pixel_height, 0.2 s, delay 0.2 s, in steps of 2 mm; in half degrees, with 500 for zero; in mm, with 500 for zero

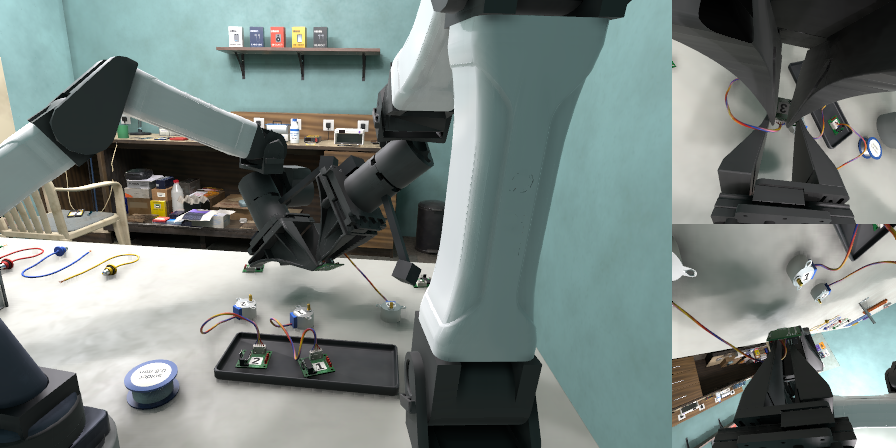R -9 210 541, -66 67 35, -65 -28 -70, 13. L -17 219 540, 47 62 -63, -65 -24 -72, 34. Camera 1092, 1 29 96, 100 -2 0

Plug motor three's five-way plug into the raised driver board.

R325255441500500501515 L320260436501500499490
